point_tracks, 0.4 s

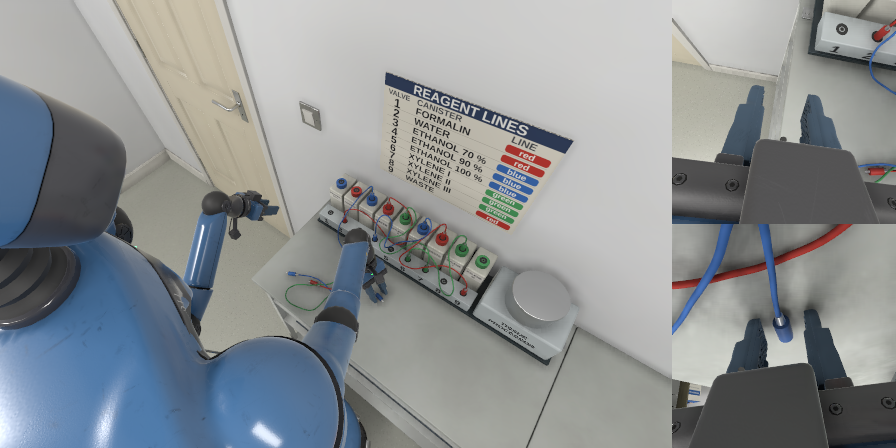R 137 228 1109, 34 80 50, 79 -53 31, 34. L -214 -55 1102, 46 -2 89, 78 48 -39, 34. Base. Camera 1065, -6 -57 -82
0: (366.5, 266.0, 1.049)
1: (370.8, 298.1, 1.101)
2: (383.4, 288.3, 1.117)
10: (242.9, 205.2, 0.996)
11: (274.8, 210.0, 1.092)
12: (262.9, 202.2, 1.113)
base: (0.000, 0.000, 0.000)

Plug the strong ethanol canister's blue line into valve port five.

0: (366.2, 266.5, 1.050)
1: (374.7, 295.4, 1.107)
2: (379.4, 291.7, 1.113)
10: (243.0, 205.2, 0.996)
11: (274.9, 210.0, 1.092)
12: (263.1, 202.2, 1.113)
